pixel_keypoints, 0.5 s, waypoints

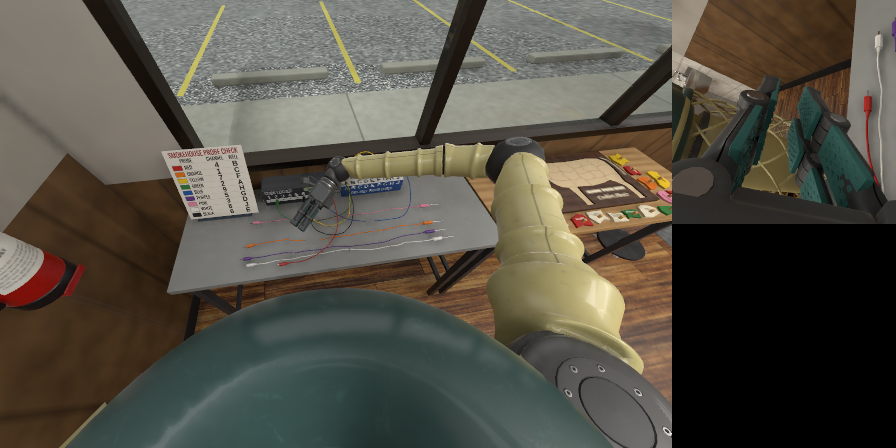R -120 -2 748, -57 81 -12, -5 12 99, 20. Base. Head -6 55. Camera 827, 0 -57 -82

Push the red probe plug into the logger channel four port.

R461471444449526496453511541 B500500500 E499500
